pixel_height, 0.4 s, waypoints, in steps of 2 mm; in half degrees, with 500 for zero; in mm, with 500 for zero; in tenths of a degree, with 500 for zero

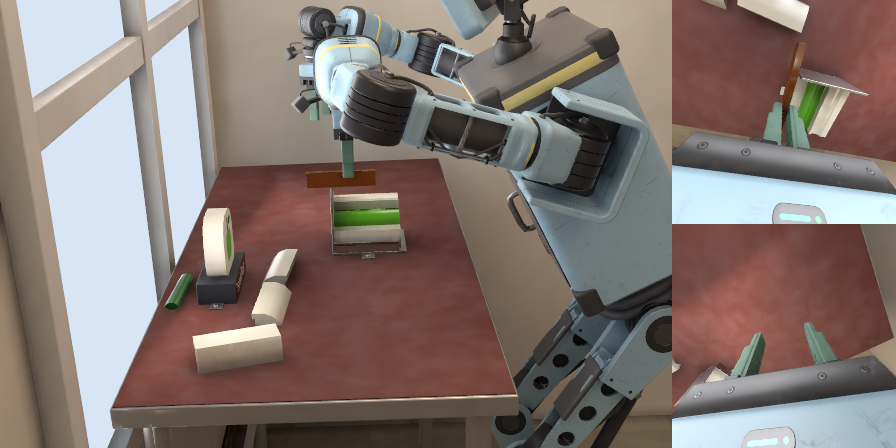R -59 490 2105, -1 100 -1, 41 1 91, 56. L 0 494 1641, 0 100 0, 1 0 100, 8. Base. Camera 1556, -2 34 94, 100 5 0

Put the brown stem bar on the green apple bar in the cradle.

R320111533 L376166520500499500492 B500501500
